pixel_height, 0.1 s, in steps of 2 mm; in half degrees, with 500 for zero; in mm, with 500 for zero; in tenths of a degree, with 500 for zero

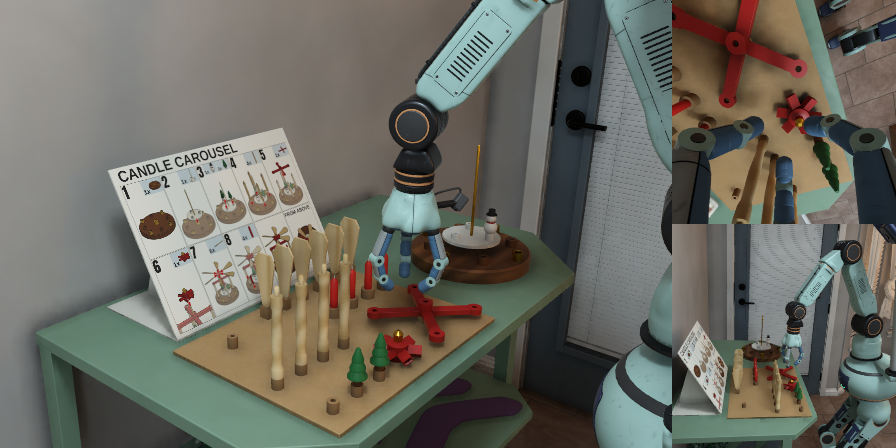R 117 485 1069, -2 100 3, -4 2 -100, 44, tips 0 -30 147, 26 15 147, -26 15 147. Base. Camera 1436, 1 35 94, 100 -2 0

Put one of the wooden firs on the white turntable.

R386295474498498500501i500500500m500500500
